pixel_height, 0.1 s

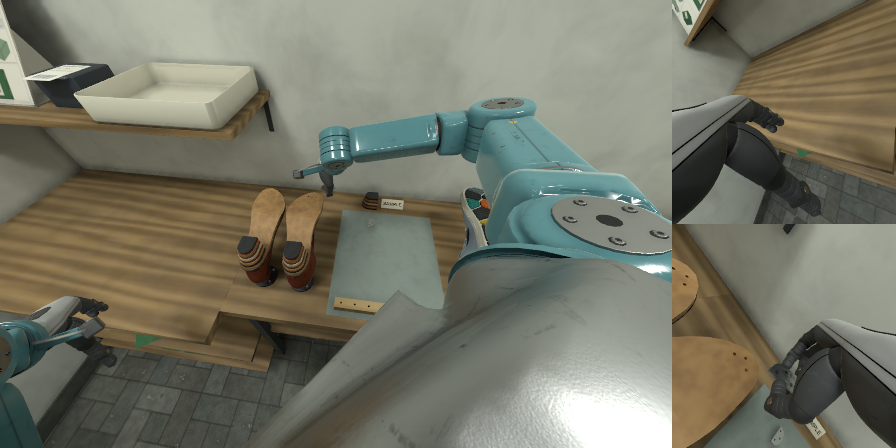R -24 436 514, 3 100 2, -15 -2 99, 9, tips 17 28 106, 18 62 108, 6 44 68. L -426 440 117, 0 100 0, 67 0 -74, 96, tips 15 12 123, 21 -106 124, 4 -106 125. Base. Head -42 49. Camera 627, 0 76 65, 100 0 0

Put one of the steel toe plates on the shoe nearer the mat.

R321189189501522499498t500501499i500497499m500500500 L102332187 B500500500 E501500
